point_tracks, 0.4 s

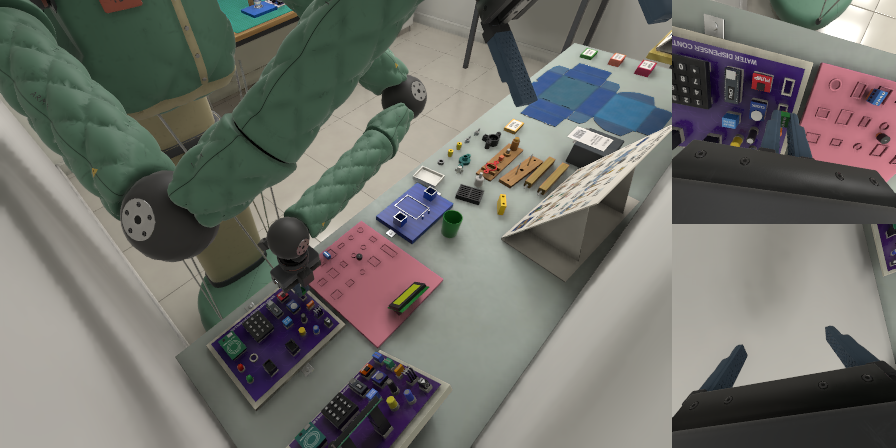R 200 -139 308, 31 95 -8, -28 17 94, 110. L -86 163 932, 6 64 76, 72 -56 41, 11. Camera 1649, -6 -65 -76
0: (526.0, -73.4, 0.318)
1: (664.6, -3.3, 0.247)
2: (518.3, 94.2, 0.370)
10: (293.5, 261.0, 0.840)
11: (305.3, 284.2, 0.938)
12: (295.9, 292.0, 0.925)

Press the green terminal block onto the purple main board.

0: (526.0, -73.6, 0.318)
1: (664.4, -3.9, 0.247)
2: (518.3, 93.8, 0.370)
10: (292.9, 262.5, 0.843)
11: (303.1, 287.0, 0.938)
12: (297.0, 292.1, 0.930)
